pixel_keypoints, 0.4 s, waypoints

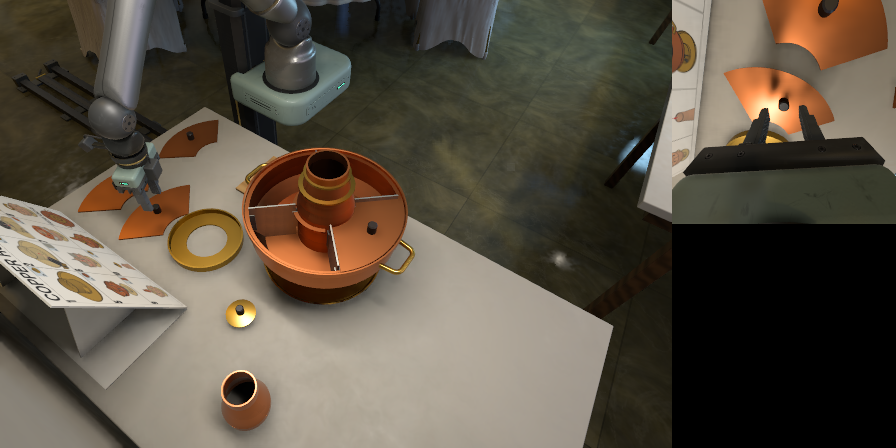R -423 -61 902, -6 60 80, 8 -79 61, 42. Base. Camera 1456, 6 -61 -79

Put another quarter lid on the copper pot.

R301415524315486522324455521 B500500500
